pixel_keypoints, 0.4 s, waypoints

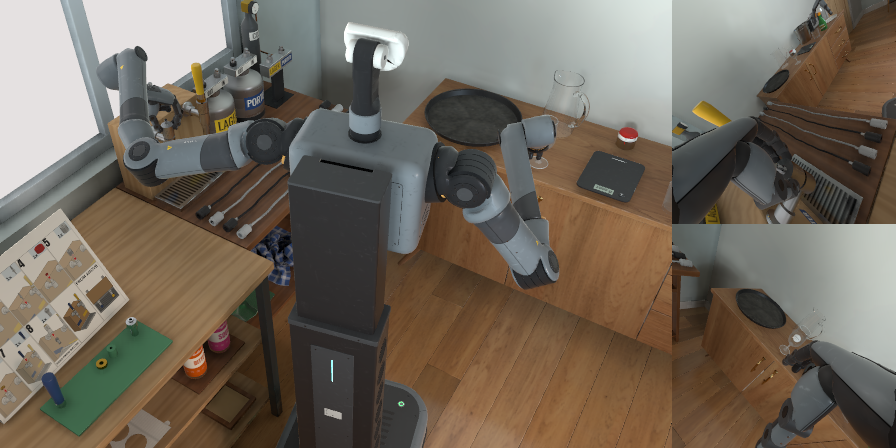R 517 -158 1894, 1 73 68, 32 -65 69, 96, tips 17 -13 122, 29 106 123, 6 107 125, -18 107 121. L -476 -278 1941, 0 73 68, -86 35 -37, 24, tips 18 -24 124, 25 -65 124, 6 -65 125, -14 -43 57. Base. Camera 1395, -1 -73 -68

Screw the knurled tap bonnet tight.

R693360501682432500688395501 L324296501326351505337351497t499479494i499509497m500509496r500499500 B500500500
